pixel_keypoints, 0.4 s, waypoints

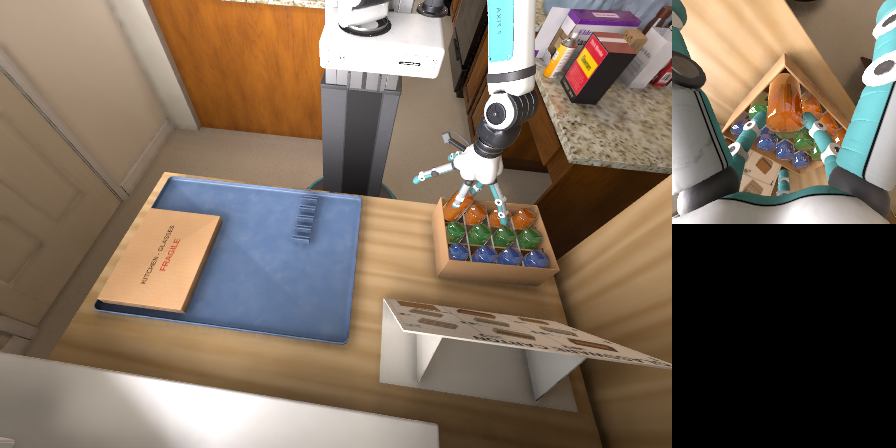R 321 -76 779, -2 56 83, 97 22 -13, 158, tips 0 -118 127, 111 -36 129, 19 27 154, -69 95 129, -29 -9 153. Base. Camera 1552, 2 -56 -83

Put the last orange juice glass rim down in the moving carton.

R642407510t500500500i500500500m496496499r500500499l505503498 B500500500
